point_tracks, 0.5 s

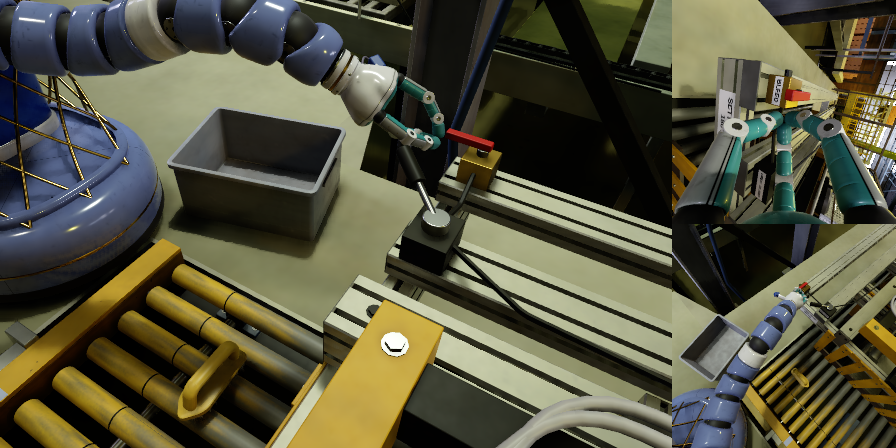R 141 -130 729, 83 50 26, 37 -13 -92, 4, tips 0 -10 146, 9 5 147, -8 5 147. Camera 935, 2 -72 -69
0: (364.6, 89.4, 0.698)
1: (425.8, 137.9, 0.740)
2: (434.5, 133.2, 0.718)
3: (0.000, -0.010, 0.146)
4: (0.009, 0.005, 0.147)
5: (-0.008, 0.005, 0.147)

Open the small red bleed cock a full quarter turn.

0: (375.7, 92.5, 0.695)
1: (436.6, 141.0, 0.737)
2: (445.5, 136.4, 0.715)
4: (0.008, 0.005, 0.147)
